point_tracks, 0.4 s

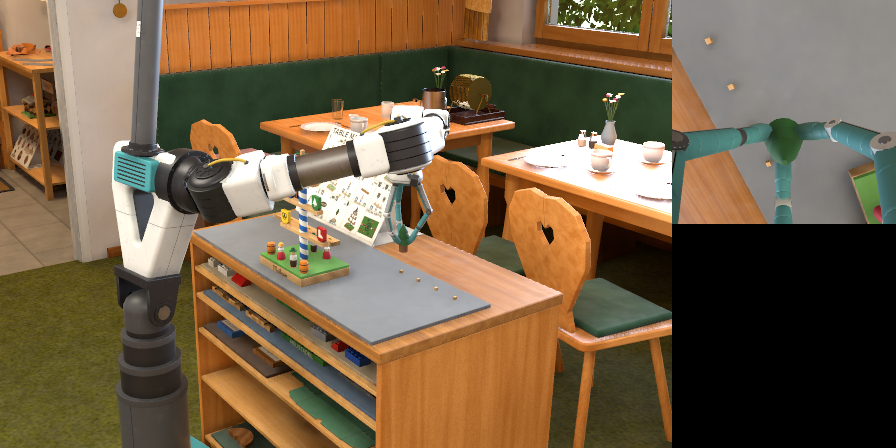R 167 34 2141, 0 95 33, -95 -10 29, 23, tips 0 -19 198, 16 9 199, -15 8 198. Base. Camera 1628, 0 -95 -32
0: (403.6, 190.2, 2.102)
1: (410.8, 237.6, 2.135)
2: (394.0, 235.7, 2.147)
3: (0.000, -0.019, 0.198)
4: (0.016, 0.009, 0.199)
5: (-0.015, 0.008, 0.198)
base: (0.000, 0.000, 0.000)

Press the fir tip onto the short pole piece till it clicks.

0: (376.5, 142.4, 2.099)
1: (381.5, 189.8, 2.138)
2: (370.1, 189.8, 2.138)
3: (0.000, -0.010, 0.196)
4: (0.003, 0.001, 0.195)
5: (-0.003, 0.002, 0.195)
